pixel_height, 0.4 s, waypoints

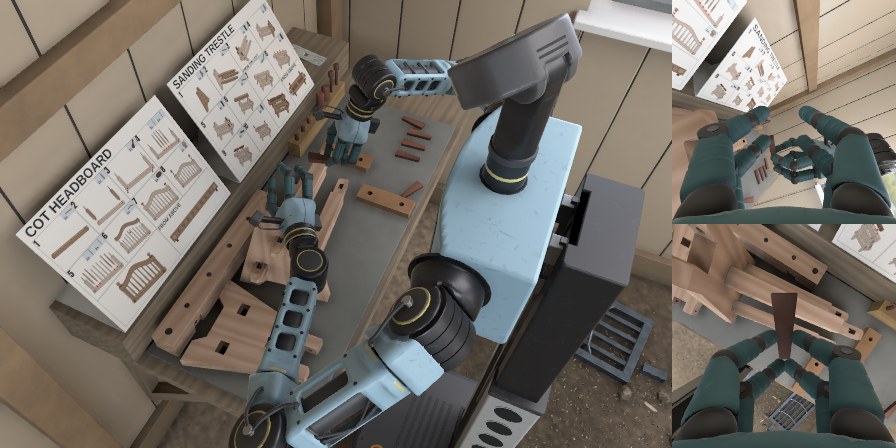R -1 919 876, -33 94 -6, -11 2 99, 12, tips 19 -13 131, 19 15 131, -19 6 130, -19 -5 130. L -102 844 753, -24 -2 97, 44 -89 9, 29, tips 19 23 131, 19 -23 131, -19 -23 131, -19 23 131. Base. Camera 1201, 0 80 60, 100 0 0

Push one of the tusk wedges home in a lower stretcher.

R311158339501484511488t500507497i500488495m500489495r500511494 L285175358499498496501t500500500m500500500r500500500 B500500500
